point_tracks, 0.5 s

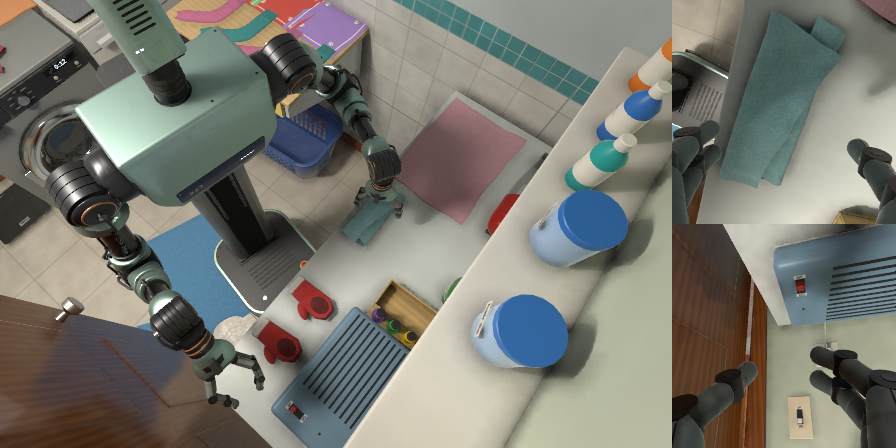R -199 370 848, 50 78 38, 76 -60 24, 45, tips 0 -32 145, 12 31 146, -12 30 146. L 131 -50 1189, 4 42 91, 92 34 -20, 111, tips 0 65 146, 12 -63 147, -12 -63 146. Base. Camera 2033, 0 -37 -93
0: (210.7, 355.6, 0.801)
1: (232.3, 401.3, 0.840)
2: (256.5, 380.4, 0.855)
3: (0.000, -0.032, 0.145)
4: (0.012, 0.031, 0.146)
5: (-0.012, 0.030, 0.146)
10: (380.0, 187.2, 1.080)
11: (397.6, 213.9, 1.176)
12: (357.8, 199.7, 1.202)
13: (0.000, 0.065, 0.146)
14: (0.012, -0.063, 0.147)
15: (-0.012, -0.063, 0.146)
base: (0.000, 0.000, 0.000)

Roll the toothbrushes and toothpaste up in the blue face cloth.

0: (210.7, 355.6, 0.801)
1: (232.4, 401.4, 0.840)
2: (256.6, 380.4, 0.855)
4: (0.012, 0.031, 0.147)
5: (-0.012, 0.031, 0.146)
10: (378.4, 189.3, 1.095)
11: (391.2, 217.9, 1.193)
12: (358.0, 195.4, 1.221)
13: (0.000, 0.063, 0.146)
14: (0.012, -0.062, 0.146)
15: (-0.012, -0.062, 0.147)
